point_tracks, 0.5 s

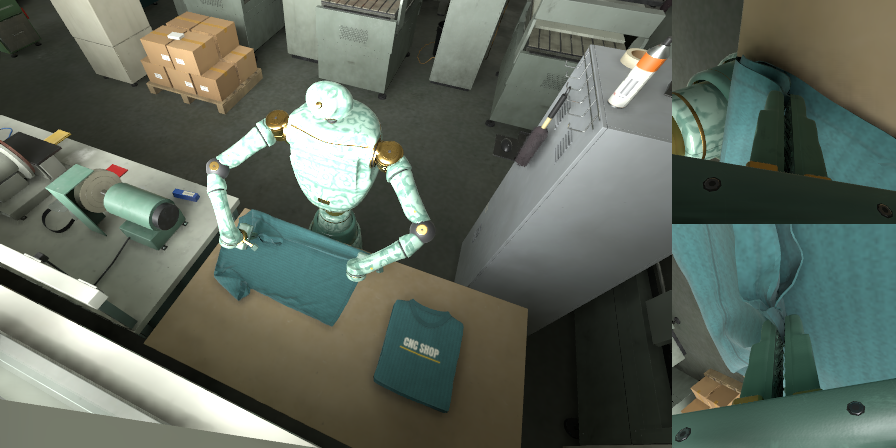R -387 54 1483, 22 0 98, -32 95 7, 4. L 124 177 1419, 21 0 98, -30 95 7, 3. Base. Camera 1283, 2 -58 -81
0: (240.1, 235.5, 1.366)
1: (253.9, 232.1, 1.482)
2: (252.4, 236.9, 1.484)
10: (358.8, 265.7, 1.301)
11: (361.7, 264.5, 1.420)
12: (363.2, 259.7, 1.418)
base: (0.000, 0.000, 0.000)

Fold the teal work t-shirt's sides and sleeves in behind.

0: (238.4, 237.3, 1.357)
1: (253.4, 230.8, 1.472)
2: (250.0, 241.5, 1.476)
10: (357.9, 267.6, 1.290)
11: (359.9, 269.2, 1.409)
12: (363.5, 258.1, 1.405)
